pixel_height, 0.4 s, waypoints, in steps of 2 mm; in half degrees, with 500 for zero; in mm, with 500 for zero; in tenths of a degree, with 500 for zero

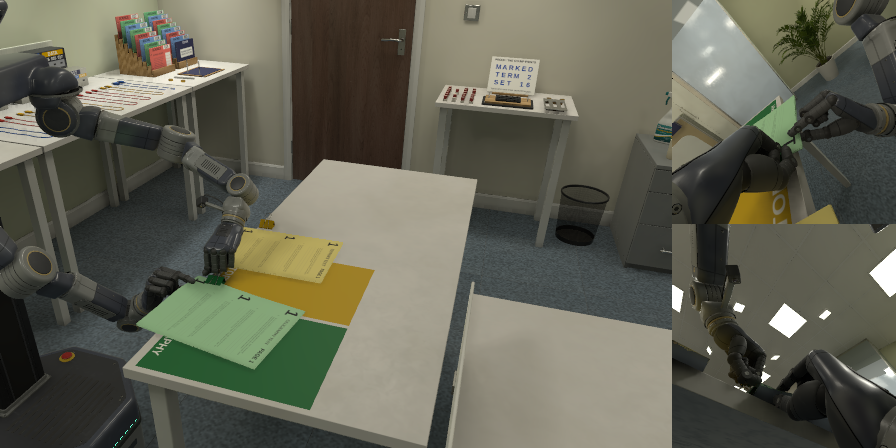R -331 722 1087, 94 -14 -31, -17 -98 -8, 0, tips 16 40 125, 18 54 126, 6 45 63, -10 43 56, -22 42 51. L -277 728 1125, -4 97 -25, 25 25 94, 0, tips 34 -65 102, 20 -42 63, 6 -40 62, -10 -37 59, -22 -37 54. Base. Camera 1490, 1 45 89, 100 -3 0

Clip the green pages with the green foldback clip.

R190284383500501500500t501519493i502479491m500500500r500500500l501499501 L214277382502501502500t499499500i500501500m499500512r500500500l500500501 B500500500
